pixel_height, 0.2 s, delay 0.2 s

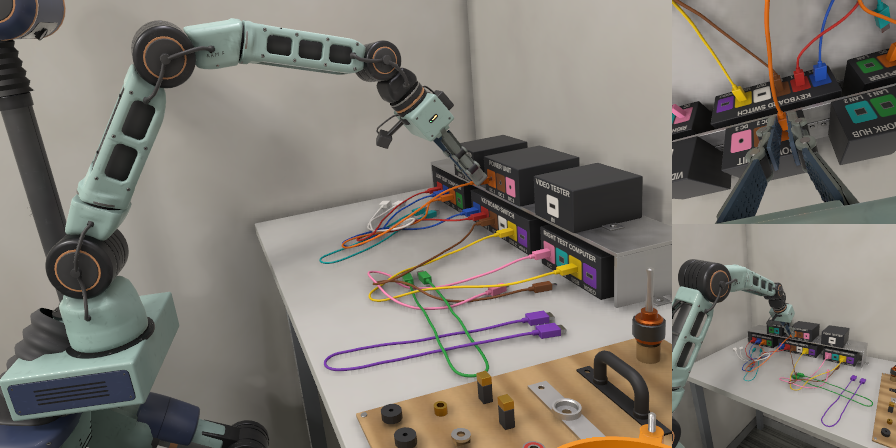R 216 312 1132, 56 81 14, -24 0 97, 11. Base. Camera 444, -4 32 95, 99 14 0

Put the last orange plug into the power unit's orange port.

R477171132500500499489 B500500500
